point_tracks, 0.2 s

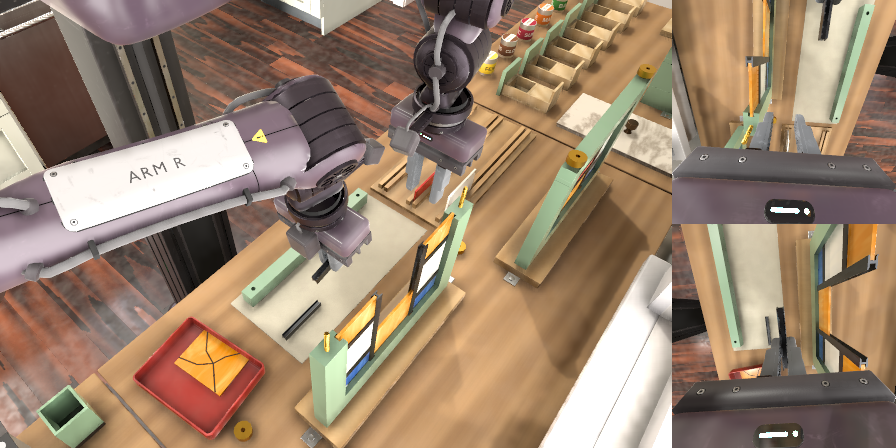R -6 46 673, 11 52 85, 76 50 -41, 8. L 123 -52 695, 0 63 77, -76 -51 41, 28. Base. Camera 766, 0 -63 -77
0: (318.6, 208.1, 0.571)
1: (323.2, 251.4, 0.679)
2: (338.7, 262.3, 0.667)
10: (438.0, 116.8, 0.602)
11: (409.8, 177.6, 0.704)
12: (438.4, 194.0, 0.685)
base: (0.000, 0.000, 0.000)

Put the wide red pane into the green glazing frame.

0: (341.1, 199.9, 0.531)
1: (347.9, 244.2, 0.639)
2: (360.2, 252.5, 0.631)
10: (441.1, 108.9, 0.648)
11: (414.2, 166.8, 0.751)
12: (441.1, 181.9, 0.731)
